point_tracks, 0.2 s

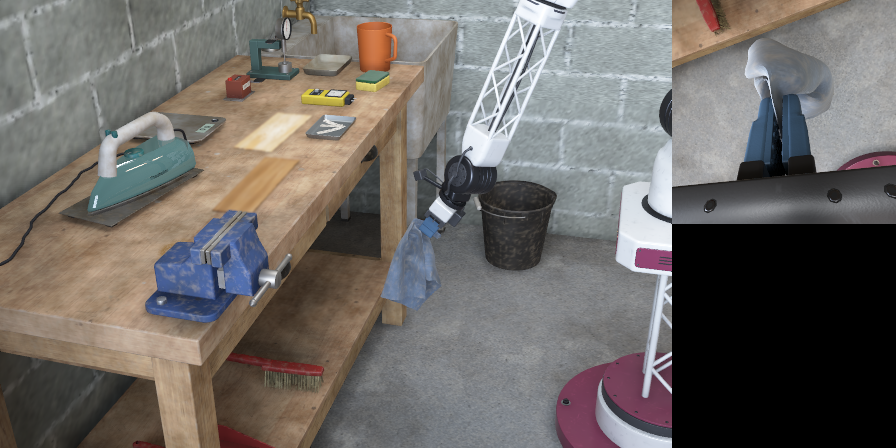R 228 12 2099, -46 67 58, 45 -38 81, 4. Camera 1619, -4 -89 -45
0: (453.9, 194.0, 2.029)
1: (425.8, 229.6, 2.089)
2: (429.3, 225.8, 2.109)

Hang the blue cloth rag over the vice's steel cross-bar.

0: (452.7, 181.9, 1.968)
1: (424.3, 219.5, 2.026)
2: (427.3, 216.5, 2.043)
